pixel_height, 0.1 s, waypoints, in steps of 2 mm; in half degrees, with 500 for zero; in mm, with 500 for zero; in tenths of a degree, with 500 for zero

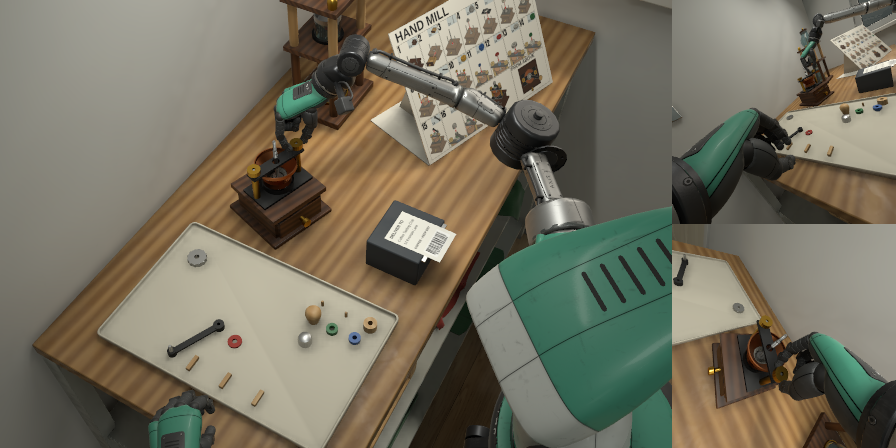R -83 990 1001, -2 100 0, -100 -2 -3, 4, tips 4 34 124, 26 61 126, 7 45 70, -10 42 62, -21 41 56. L -201 1035 453, 13 83 54, 20 51 -84, 16, tips 15 -32 124, 21 -62 125, 4 -62 125, -13 -63 122, -28 -65 109. Base. Camera 2004, -1 78 63, 100 1 0

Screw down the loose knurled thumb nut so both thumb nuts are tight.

R296141507499500499496t511510497i495491496m500500499r500500500l500500499 L207420484500500501501t500500500i500500500m500499500r500499500l500501500 B500500500
